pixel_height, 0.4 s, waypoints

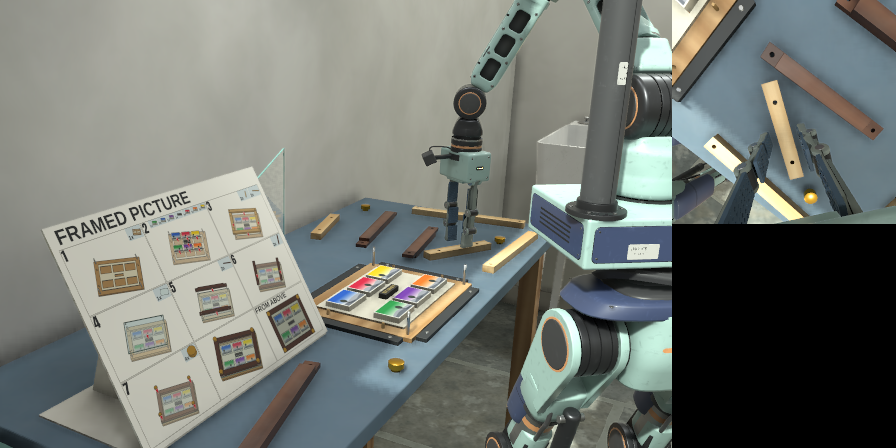R 272 472 1503, -1 100 -1, -49 0 87, 41. Base. Camera 516, 1 29 96, 100 -2 0

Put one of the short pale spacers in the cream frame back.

R457241026500500500500 B500500500
